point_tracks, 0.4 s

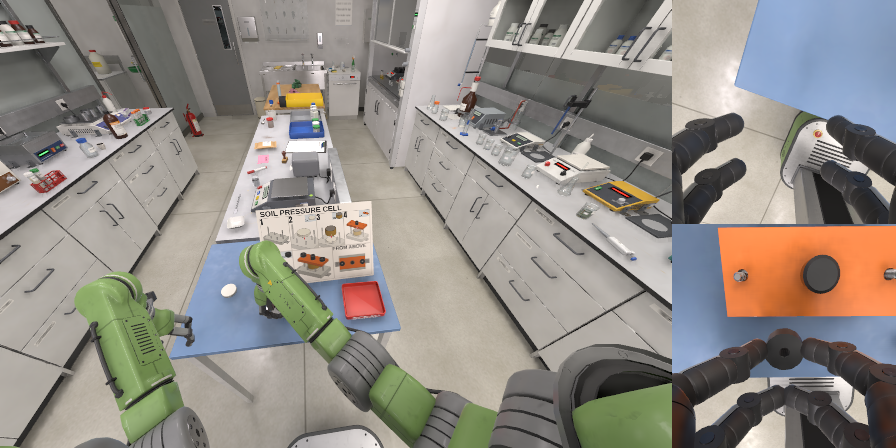R -178 266 696, -1 73 69, 99 -8 10, 21, tips 18 -18 146, 18 19 146, -18 5 144, -18 -6 144. L -448 327 618, 0 73 68, 90 -30 32, 56, tips 18 37 147, 18 -36 146, -18 -36 146, -18 36 146. Base. Camera 770, 0 -73 -68
0: (270.6, 288.4, 0.613)
1: (271.1, 309.6, 0.694)
2: (284.5, 308.0, 0.698)
3: (0.018, -0.018, 0.146)
4: (0.018, 0.019, 0.146)
5: (-0.018, 0.005, 0.144)
6: (-0.018, -0.006, 0.144)
10: (147.6, 322.9, 0.536)
11: (187.8, 335.2, 0.630)
12: (156.5, 348.4, 0.605)
13: (0.018, 0.037, 0.147)
14: (0.018, -0.036, 0.146)
15: (-0.018, -0.036, 0.146)
16: (-0.018, 0.036, 0.146)
base: (0.000, 0.000, 0.000)

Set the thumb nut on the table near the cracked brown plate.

0: (292.2, 307.3, 0.637)
1: (293.0, 325.7, 0.718)
2: (301.0, 324.7, 0.720)
3: (0.018, 0.001, 0.137)
4: (0.019, -0.007, 0.134)
5: (-0.018, -0.015, 0.133)
6: (-0.018, 0.015, 0.132)
10: (147.8, 322.8, 0.536)
11: (188.0, 335.1, 0.630)
12: (156.5, 348.3, 0.605)
13: (0.018, 0.036, 0.146)
